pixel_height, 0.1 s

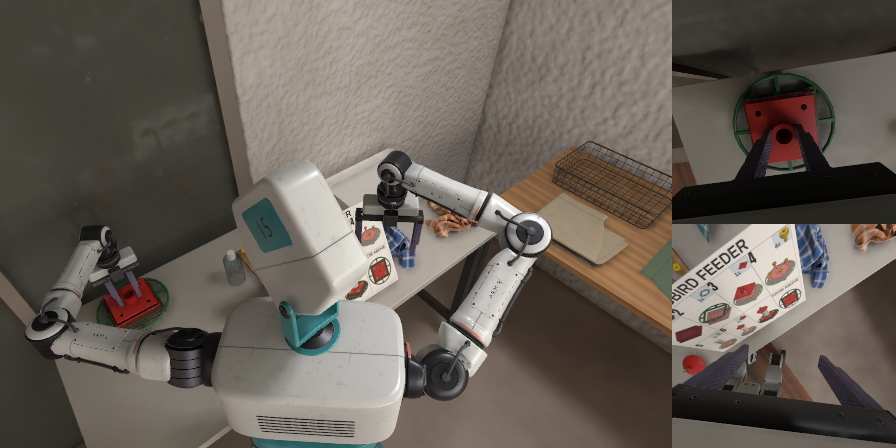R 128 821 766, 0 100 0, 100 0 -6, 128. L -630 1059 792, 0 100 0, 78 0 63, 43. Base. Camera 1120, 0 69 72, 100 0 0

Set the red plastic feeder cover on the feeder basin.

R385248299 L128296056500500500490 B500500500
